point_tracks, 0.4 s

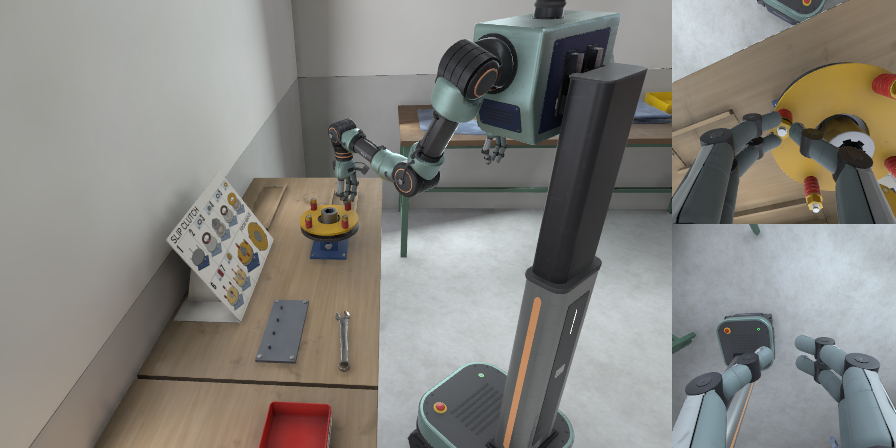R 567 -236 1675, 4 87 50, 79 -33 51, 22, tips 0 -20 145, 12 19 146, -12 19 147. L 38 -86 1543, 8 84 54, -49 50 -71, 6, tips 0 13 145, 12 -10 146, -12 -9 146. Base. Camera 1699, -4 -86 -50
0: (495.8, 125.6, 1.615)
1: (487.8, 159.3, 1.664)
2: (495.0, 156.3, 1.685)
3: (0.000, -0.020, 0.145)
4: (0.012, 0.019, 0.146)
5: (-0.012, 0.019, 0.147)
10: (344.0, 164.6, 1.479)
11: (344.5, 199.0, 1.534)
12: (348.2, 195.5, 1.553)
13: (0.000, 0.013, 0.145)
14: (0.012, -0.010, 0.146)
15: (-0.012, -0.009, 0.146)
base: (0.000, 0.000, 0.000)

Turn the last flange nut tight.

0: (495.8, 125.6, 1.614)
1: (487.9, 159.3, 1.664)
2: (495.1, 156.2, 1.685)
4: (0.012, 0.018, 0.146)
10: (342.5, 164.3, 1.485)
11: (343.1, 197.9, 1.544)
12: (349.0, 197.0, 1.545)
13: (0.000, -0.004, 0.137)
14: (0.012, 0.002, 0.140)
15: (-0.012, 0.005, 0.140)
